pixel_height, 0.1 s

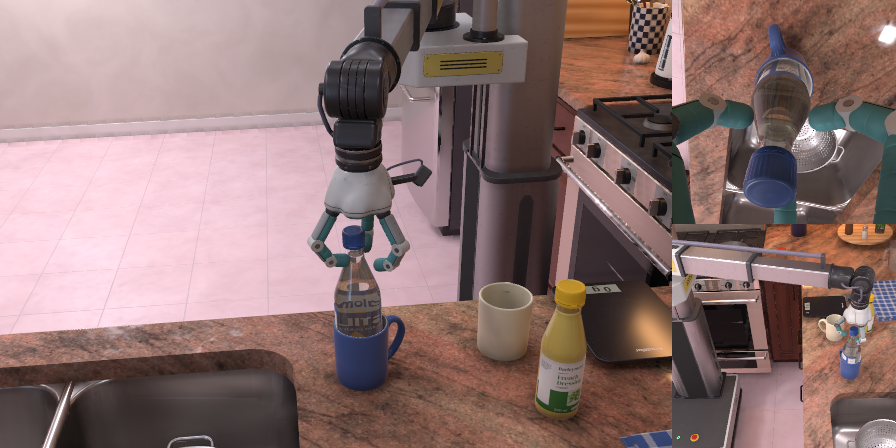R 21 499 890, 1 100 4, -18 4 -98, 43, tips 0 -34 134, 26 14 132, -21 14 128. Camera 694, -1 44 90, 100 3 0

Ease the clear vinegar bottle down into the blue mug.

R359263193500500500513t500501499i502501500m481507506
